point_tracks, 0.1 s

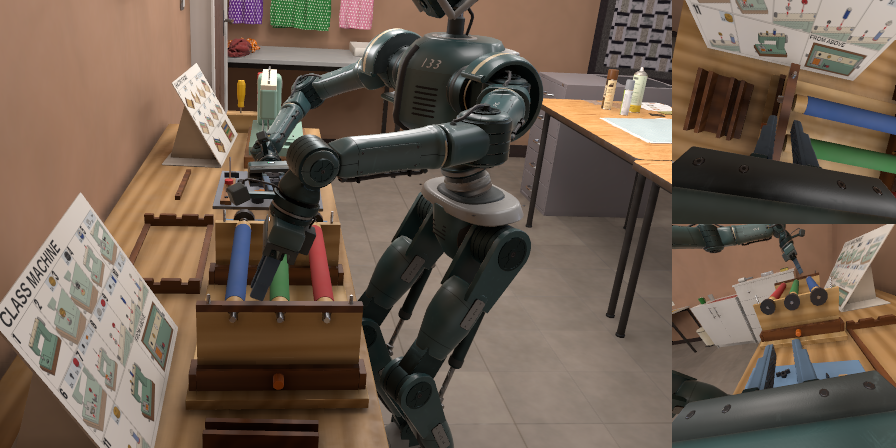R -136 -76 1575, 23 50 -84, -97 5 -24, 24. L -114 93 1005, -39 87 31, -9 -37 93, 21. Base. Camera 651, 5 -93 -37
0: (269.0, 168.3, 1.676)
1: (285.9, 190.1, 1.581)
2: (267.3, 190.8, 1.570)
10: (288.4, 215.4, 0.969)
11: (258.5, 279.5, 1.024)
12: (258.1, 292.0, 0.986)
base: (0.000, 0.000, 0.000)

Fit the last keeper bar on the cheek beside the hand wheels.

0: (258.8, 158.3, 1.704)
1: (273.7, 186.1, 1.618)
2: (255.3, 186.7, 1.609)
10: (288.5, 206.9, 0.964)
11: (258.6, 271.8, 1.019)
12: (258.2, 284.0, 0.982)
